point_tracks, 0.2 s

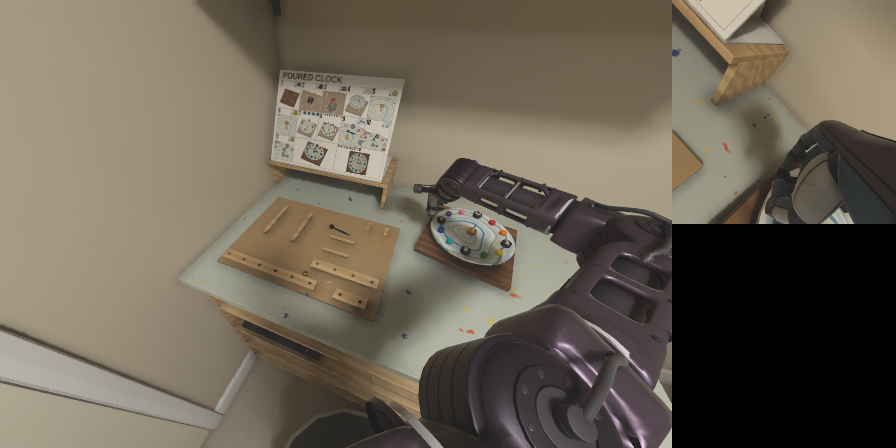R 277 -38 665, 1 72 69, 25 -67 70, 4, tips 15 27 90, 15 50 91, 5 38 53, -9 35 47, -18 35 42. Base. Head -34 44. Camera 531, 0 -72 -69
0: (441.3, 174.9, 0.582)
1: (428.4, 212.7, 0.656)
2: (428.0, 207.6, 0.673)
3: (0.015, 0.027, 0.090)
4: (0.015, 0.050, 0.091)
5: (0.005, 0.038, 0.053)
6: (-0.009, 0.035, 0.047)
7: (-0.018, 0.035, 0.042)
base: (0.000, 0.000, 0.000)
head: (-0.591, 0.760)

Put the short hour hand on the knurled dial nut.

0: (456.5, 177.0, 0.575)
1: (440.8, 214.5, 0.651)
2: (442.2, 210.7, 0.663)
3: (0.017, 0.044, 0.080)
4: (0.018, 0.034, 0.080)
